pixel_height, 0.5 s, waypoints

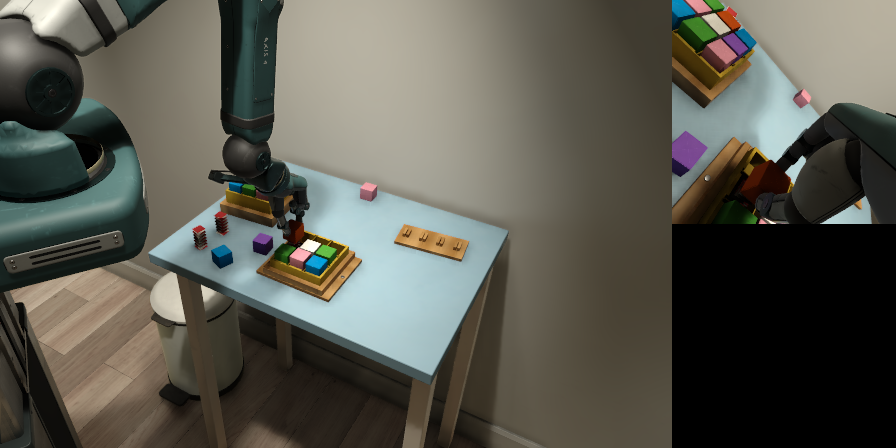R -72 647 891, 9 100 -4, 50 -1 87, 14, tips 16 26 124, 15 67 126, 6 43 69. Base. Camera 743, 1 59 81, 100 -2 0

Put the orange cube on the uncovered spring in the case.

R293232072499499499486t500502500i500496499m500500501 B500500500
